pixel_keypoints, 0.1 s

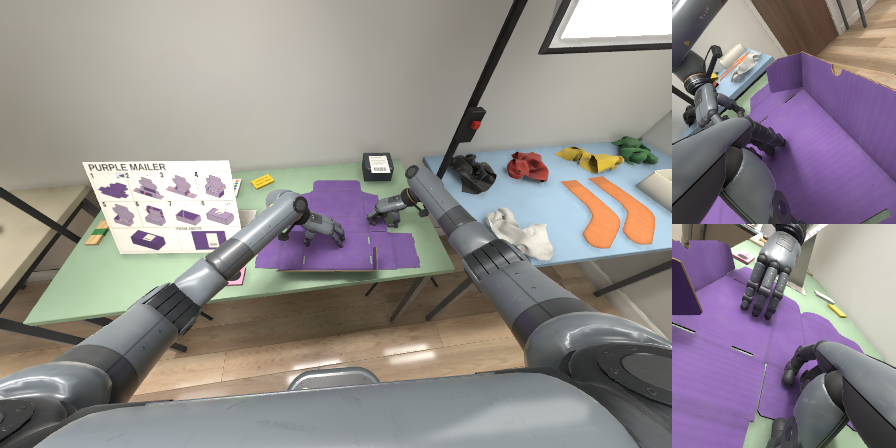R 169 5 839, -9 71 70, -97 -23 11, 24, tips 17 18 107, 26 74 109, 6 44 75, -13 40 67. L -43 65 771, 2 60 80, -100 5 -1, 96, tips 17 10 122, 29 -106 123, 6 -107 125, -18 -107 121. Base. Head -4 52. Camera 662, 0 -62 -79

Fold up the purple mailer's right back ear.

R551463506547502506538499505t500501501i500500501m500500500r500500500 L486501525470533516502531523t501498500m500504502 B500500500
